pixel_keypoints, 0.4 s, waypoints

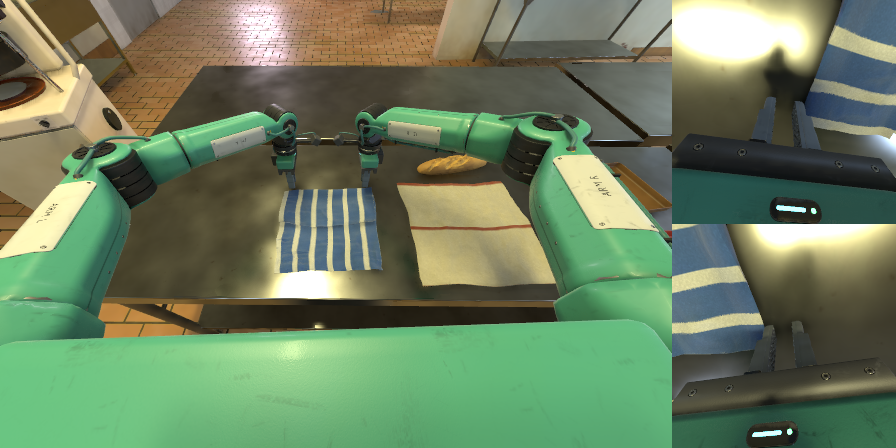R 96 -146 785, -1 63 78, -3 -78 63, 20. L -147 -142 779, 0 63 78, 3 78 -62, 20. Base. Camera 584, 0 -57 -82

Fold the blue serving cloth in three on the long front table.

R532381463529436467527417480 L447382463454439467455420479 B500500500
